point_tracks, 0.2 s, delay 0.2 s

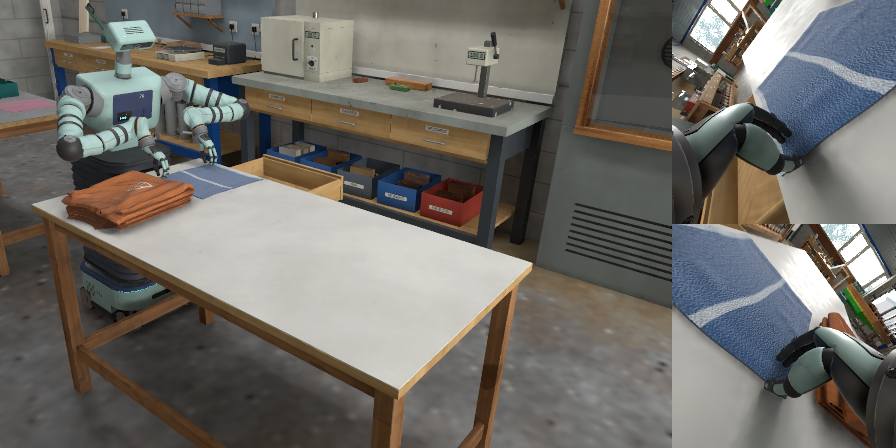R -683 -195 2268, 0 93 38, 78 24 -58, 28, tips 13 19 105, 18 60 105, 3 60 105. L -536 -261 2431, 0 93 38, -78 -24 58, 28, tips 13 -19 104, 18 -60 106, 4 -60 105. Base. Camera 1575, 3 -92 -40
0: (156.9, 143.3, 2.223)
1: (156.8, 172.1, 2.282)
2: (164.2, 174.4, 2.254)
3: (0.013, 0.019, 0.105)
4: (0.018, 0.060, 0.105)
5: (0.003, 0.060, 0.105)
10: (204.9, 132.5, 2.386)
11: (203.6, 159.7, 2.445)
12: (211.1, 161.7, 2.417)
13: (0.013, -0.019, 0.104)
14: (0.018, -0.060, 0.106)
15: (0.004, -0.060, 0.105)
base: (0.000, 0.000, 0.000)

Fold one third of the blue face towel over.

0: (156.9, 145.7, 2.228)
1: (156.7, 174.4, 2.287)
2: (164.1, 176.7, 2.259)
5: (0.003, 0.059, 0.105)
10: (204.8, 134.6, 2.391)
11: (203.5, 161.7, 2.451)
12: (211.0, 163.7, 2.422)
13: (0.012, -0.018, 0.105)
15: (0.004, -0.059, 0.105)
